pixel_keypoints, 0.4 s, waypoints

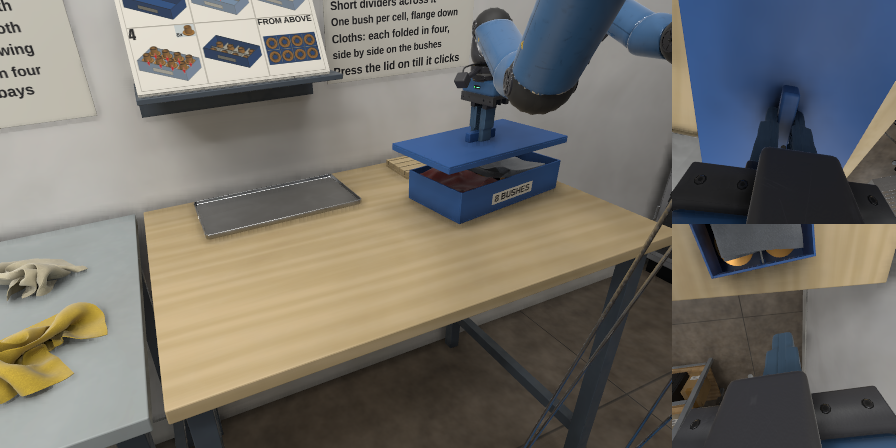R 581 -352 1175, -2 82 57, -51 -50 70, 0. L 329 -205 1023, 4 89 46, 49 38 -78, 16. Base. Camera 500, -5 -88 -47

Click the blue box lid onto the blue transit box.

R733228501723302498714297503 L658264562656342566650339553 B500500500
